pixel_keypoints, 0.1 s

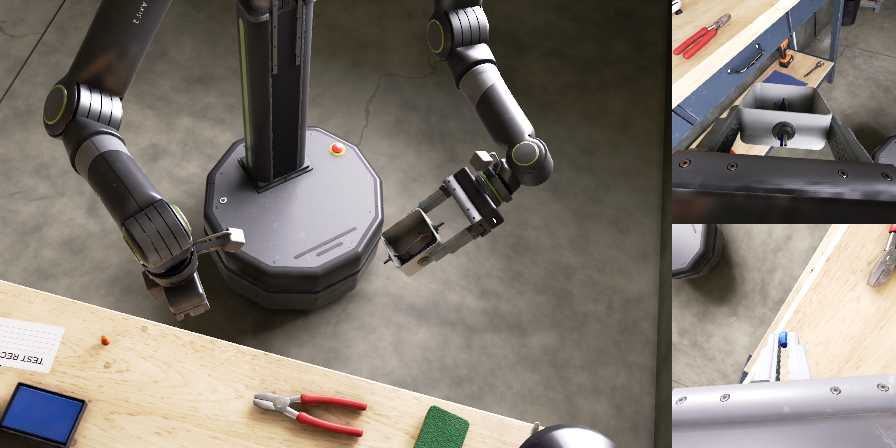R -211 118 1085, 5 51 86, 38 79 -48, 8. L 153 17 1241, -80 58 18, -34 -68 65, 85. Camera 1117, 7 -50 -87

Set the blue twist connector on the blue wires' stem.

R372541516390590512398603516 L647452500577486497601543502
